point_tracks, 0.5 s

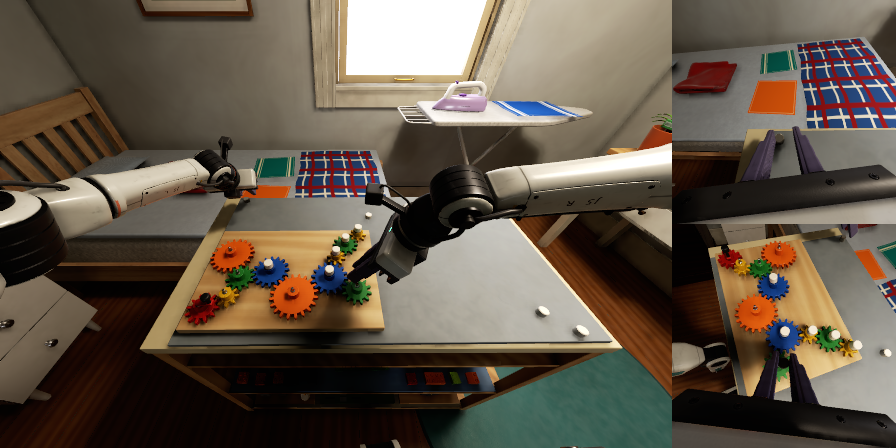R 44 99 469, -41 51 75, 44 -62 66, 19. L -297 -108 744, -10 5 99, 99 -10 11, 33. Base. Camera 490, 0 -73 -68
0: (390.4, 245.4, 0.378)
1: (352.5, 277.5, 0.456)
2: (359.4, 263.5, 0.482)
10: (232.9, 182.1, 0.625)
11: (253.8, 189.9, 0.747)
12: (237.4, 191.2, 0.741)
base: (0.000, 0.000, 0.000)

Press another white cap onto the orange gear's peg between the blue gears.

0: (324.7, 250.4, 0.370)
1: (298.1, 281.6, 0.448)
2: (302.3, 273.4, 0.462)
10: (232.8, 182.1, 0.624)
11: (253.7, 189.9, 0.746)
12: (237.3, 191.2, 0.741)
